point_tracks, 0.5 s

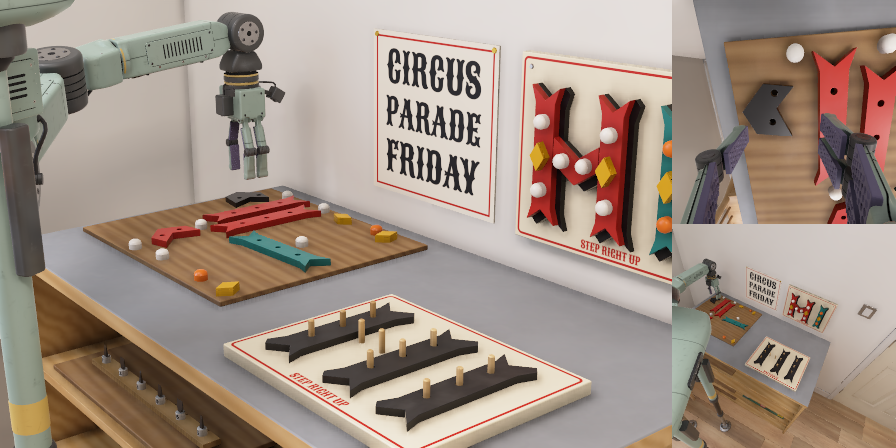R -169 -108 1937, 2 96 29, 54 23 -81, 71. Base. Camera 556, -1 -95 -30
0: (241.2, 100.5, 1.903)
1: (232.6, 160.1, 1.974)
2: (255.8, 169.3, 1.900)
base: (0.000, 0.000, 0.000)

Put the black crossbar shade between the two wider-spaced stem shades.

0: (238.0, 111.5, 1.933)
1: (229.2, 169.4, 2.005)
2: (252.6, 179.4, 1.933)
